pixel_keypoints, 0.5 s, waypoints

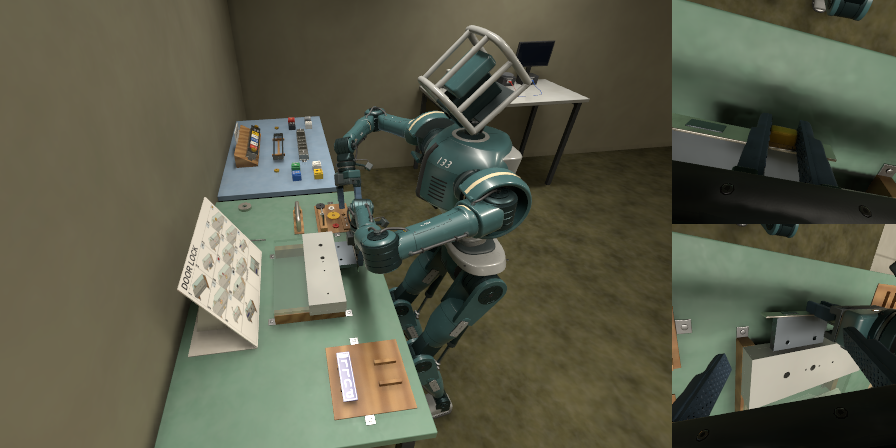R 49 -66 1278, 9 99 8, 45 3 -89, 110. L 80 120 1227, 0 80 59, 14 59 -80, 24. Base. Camera 887, -1 -81 -59

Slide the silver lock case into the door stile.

R510421500504471500522470500 L519509498518553507518547491 B500500500
